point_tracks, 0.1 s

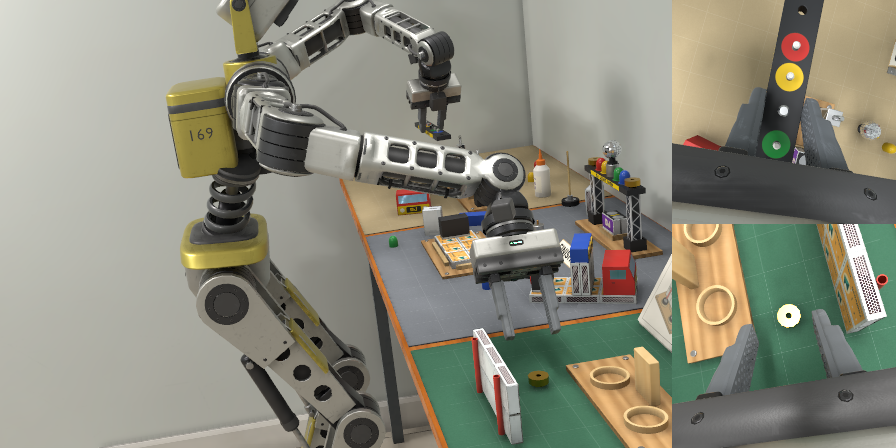R 249 131 1099, 13 92 -38, -99 14 0, 47. L 216 -225 1951, 4 67 74, 98 -17 11, 31. Base. Camera 542, -14 -95 -29
0: (510.7, 238.9, 1.145)
1: (556.5, 321.8, 1.099)
2: (504.2, 329.3, 1.099)
10: (433.1, 81.7, 1.863)
11: (441.4, 121.9, 1.954)
12: (419.6, 125.6, 1.949)
base: (0.000, 0.000, 0.000)

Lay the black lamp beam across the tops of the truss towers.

0: (510.7, 239.1, 1.145)
1: (556.5, 322.1, 1.099)
2: (504.2, 329.5, 1.099)
10: (442.6, 78.4, 1.814)
11: (451.1, 119.8, 1.905)
12: (429.8, 123.2, 1.901)
